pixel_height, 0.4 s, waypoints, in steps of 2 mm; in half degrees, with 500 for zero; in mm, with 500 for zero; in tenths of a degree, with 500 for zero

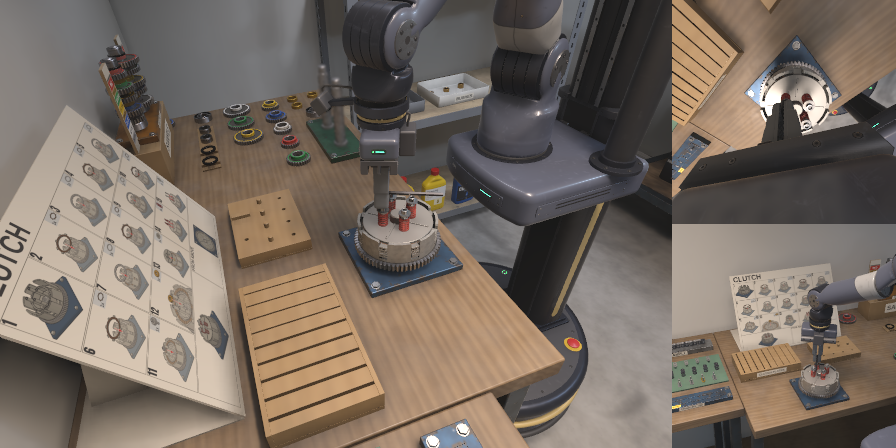R 40 342 481, -1 100 -1, 15 1 99, 4. Base. Camera 1344, -5 63 78, 100 8 0

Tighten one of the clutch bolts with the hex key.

R380197500500560500496 B500500500
